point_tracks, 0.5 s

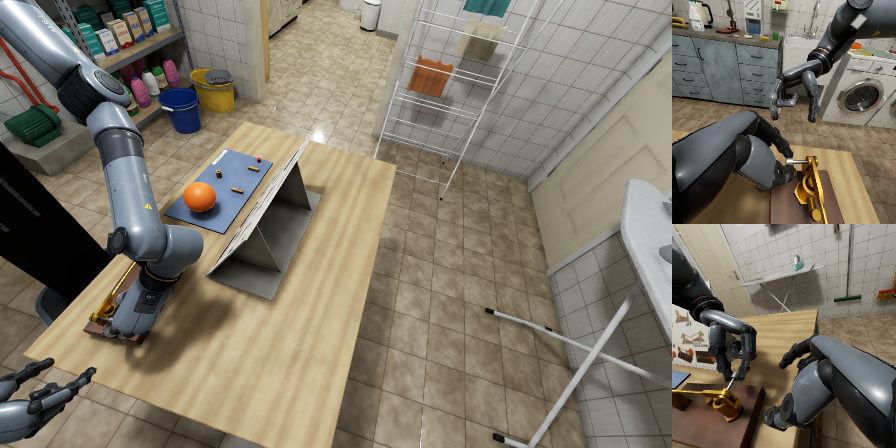R -484 266 501, 5 -19 98, 94 33 1, 40, tips 17 7 124, 27 85 125, 6 44 75, -13 40 67. L -444 195 566, -74 36 56, -5 -87 49, 2, tips 17 -33 124, 25 -58 125, 6 -44 68, -13 -41 61. Base. Camera 1510, 13 -61 -78
0: (-23.3, 433.9, 0.383)
1: (48.4, 366.1, 0.500)
2: (80.6, 377.1, 0.501)
3: (0.017, 0.007, 0.124)
4: (0.027, 0.085, 0.125)
5: (0.006, 0.044, 0.075)
6: (-0.013, 0.040, 0.067)
10: (135.9, 308.3, 0.498)
11: (117.2, 314.0, 0.571)
12: (113.5, 325.3, 0.560)
13: (0.017, -0.033, 0.124)
14: (0.025, -0.058, 0.125)
15: (0.006, -0.044, 0.068)
16: (-0.013, -0.041, 0.061)
base: (0.000, 0.000, 0.000)

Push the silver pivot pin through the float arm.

0: (-23.4, 433.8, 0.383)
1: (48.3, 366.1, 0.500)
2: (80.6, 377.1, 0.501)
10: (129.9, 306.7, 0.498)
11: (111.8, 313.1, 0.570)
12: (108.4, 323.4, 0.560)
13: (0.019, -0.037, 0.123)
14: (0.024, -0.054, 0.123)
